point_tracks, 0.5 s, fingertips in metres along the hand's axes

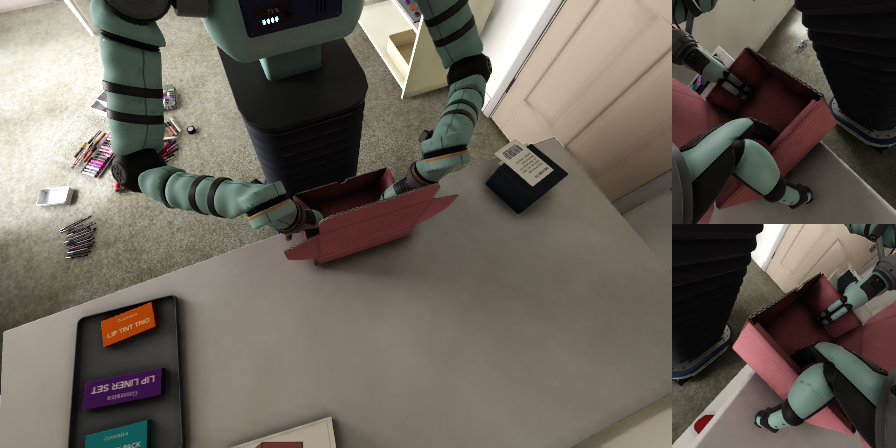R -72 22 700, -23 47 85, 92 -19 35, 62, tips 13 2 104, 17 77 106, 3 77 105. L 150 -48 727, 25 31 92, 91 -40 -12, 62, tips 13 -2 104, 18 -77 105, 4 -77 105. Base. Camera 1473, 0 -40 -91
0: (312.8, 205.4, 0.597)
1: (286.6, 236.1, 0.685)
2: (320.5, 228.9, 0.714)
3 thumb: (0.013, 0.002, 0.104)
4 index: (0.017, 0.077, 0.106)
5 middle: (0.003, 0.077, 0.105)
10: (393.9, 181.0, 0.617)
11: (413.8, 196.1, 0.722)
12: (381.8, 210.0, 0.732)
13 thumb: (0.013, -0.002, 0.104)
14 index: (0.018, -0.077, 0.105)
15 middle: (0.004, -0.077, 0.105)
base: (0.000, 0.000, 0.000)

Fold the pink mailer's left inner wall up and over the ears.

0: (308.9, 205.1, 0.600)
1: (285.5, 239.7, 0.683)
2: (315.2, 234.0, 0.709)
4 index: (0.017, 0.077, 0.105)
5 middle: (0.003, 0.077, 0.106)
10: (395.6, 178.5, 0.623)
11: (415.2, 198.9, 0.723)
12: (388.2, 210.5, 0.732)
13 thumb: (0.013, -0.003, 0.104)
14 index: (0.018, -0.075, 0.106)
15 middle: (0.004, -0.076, 0.106)
